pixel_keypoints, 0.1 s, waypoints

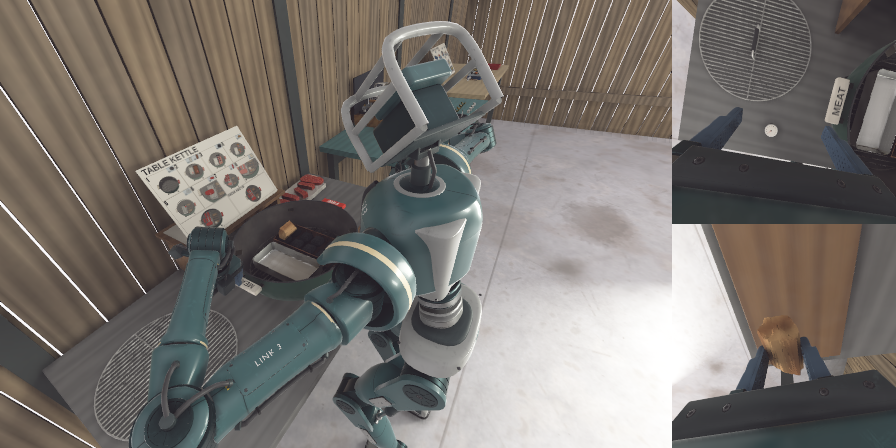R 304 -138 1367, 15 68 72, -90 -22 39, 43. L -280 176 715, -19 67 72, 53 -54 65, 110. Base. Camera 856, -7 -79 -61

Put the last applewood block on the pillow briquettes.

R556424452562458457550456453 L378566500403581500360639500 B500500500
